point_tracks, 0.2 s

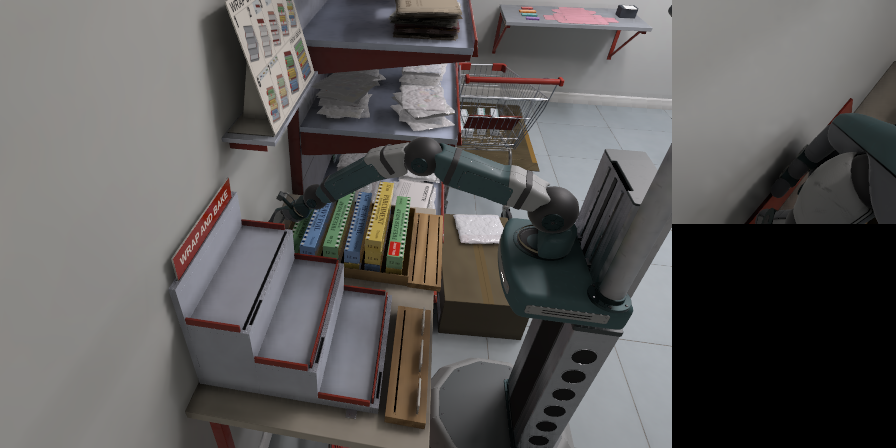R -227 34 1485, -63 77 11, -23 -32 92, 6, tips 15 31 124, 16 60 125, 7 43 74. Base. Camera 1845, -1 -78 -62
0: (288.0, 204.8, 1.472)
1: (265.3, 234.7, 1.473)
2: (264.6, 232.0, 1.497)
3: (0.015, 0.031, 0.124)
4: (0.016, 0.060, 0.125)
5: (0.007, 0.043, 0.074)
base: (0.000, 0.000, 0.000)

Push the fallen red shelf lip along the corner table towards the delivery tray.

0: (285.8, 203.7, 1.472)
1: (264.5, 234.7, 1.472)
2: (264.1, 232.1, 1.499)
4: (0.015, 0.066, 0.127)
